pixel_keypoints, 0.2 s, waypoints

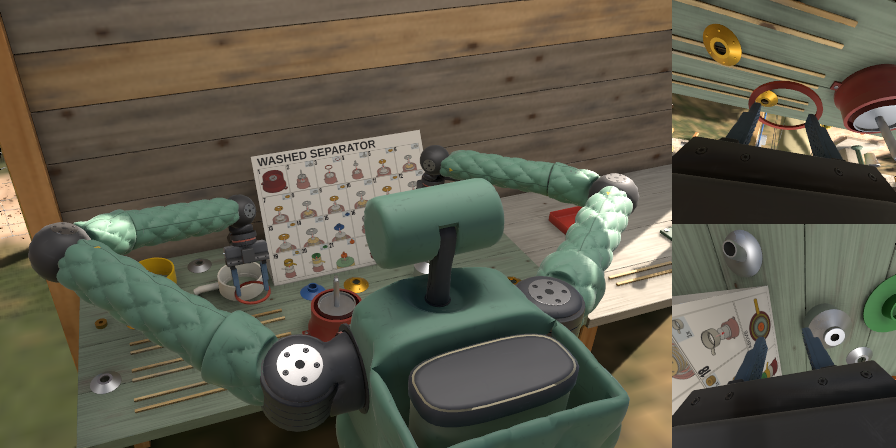R 292 -12 1950, 1 84 54, 43 48 -76, 50. L -221 171 1654, 15 98 14, 95 -18 26, 63. Base. Camera 1199, -2 -84 -54

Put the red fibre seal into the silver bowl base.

R605437521596479520608495521 L427518497451579497418590496 B500500500
